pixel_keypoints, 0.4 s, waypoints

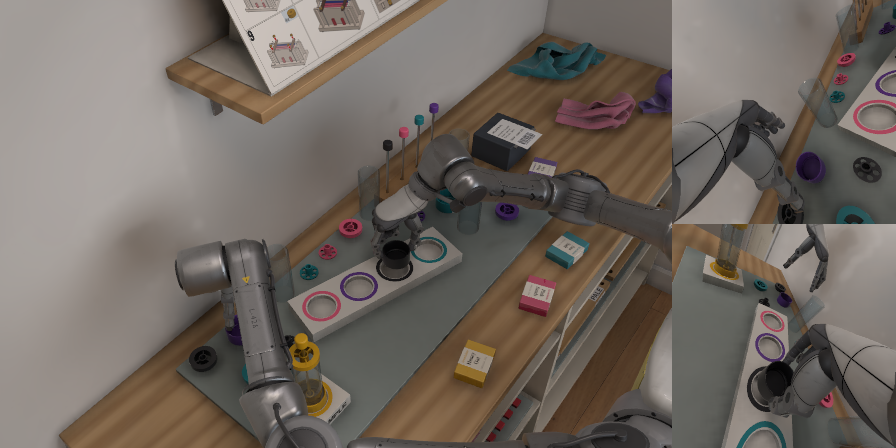R 123 54 1362, 7 72 69, -98 19 -10, 35, tips 13 14 134, 16 82 135, 7 48 68, -11 46 60. L -200 141 1244, 6 71 70, 18 68 -71, 104, tips 9 10 133, 25 -112 135, 7 -113 135, -11 -113 131. Base. Camera 1084, -6 -72 -69

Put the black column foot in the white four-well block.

R556484508565543507547548508t500516498i502484498m500500500r500499500 L383544500 B500500500
